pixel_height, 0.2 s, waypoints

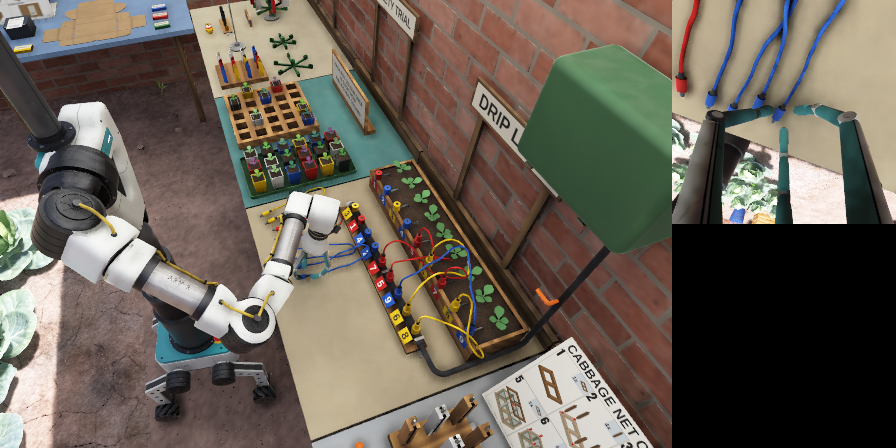R -106 1121 682, -24 97 -5, 21 0 -98, 35, tips 0 -24 200, 20 12 200, -21 12 199. Base. Camera 1156, -1 79 62, 100 1 0

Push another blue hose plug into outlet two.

R304276016t500500500i500500500m500500500 B500500500
